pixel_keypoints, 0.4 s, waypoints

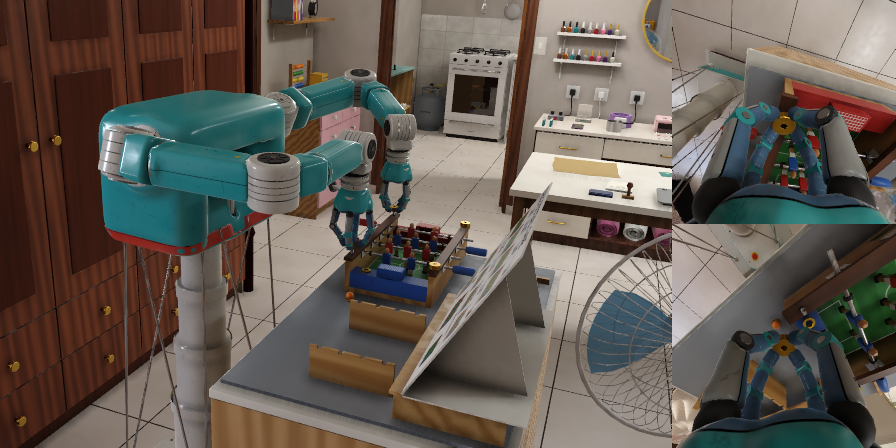R 34 39 1520, -4 94 34, 97 11 -20, 19, tips 0 -15 123, 15 0 123, 0 17 123, -17 0 123. L 155 -45 1836, -4 94 34, 79 -18 59, 18, tips 0 15 122, 16 0 122, 0 -16 123, -16 0 122. Base. Camera 675, 4 -94 -33

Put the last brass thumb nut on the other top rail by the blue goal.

R518438514511516510521516517t499513494i489500495m496481491r520500489 L560408500560472498553474502t500485492i479497488m501522488r521497488 B500500500
